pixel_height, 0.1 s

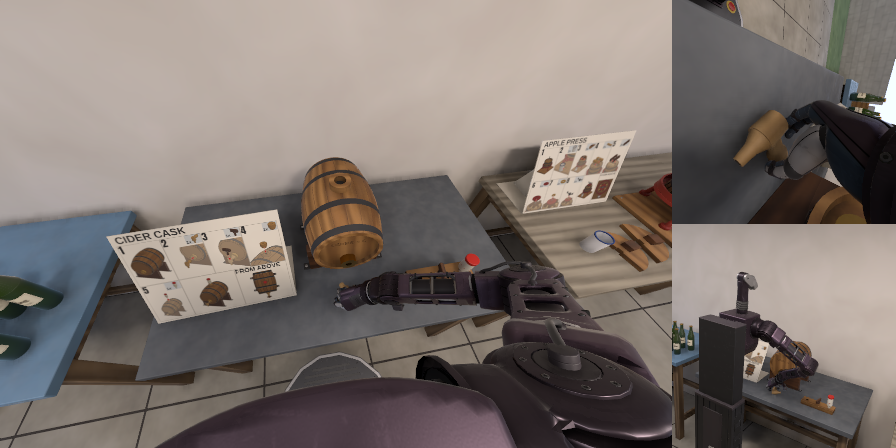R 35 710 241, -20 77 61, -79 24 -56, 42, tips 12 12 104, 20 67 106, 5 67 105, -8 34 56, -18 33 50. Base. Camera 734, 0 81 59, 100 0 0

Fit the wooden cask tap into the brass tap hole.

R347293020500500500499t500501500i500500500m500500500r500500500l500500500
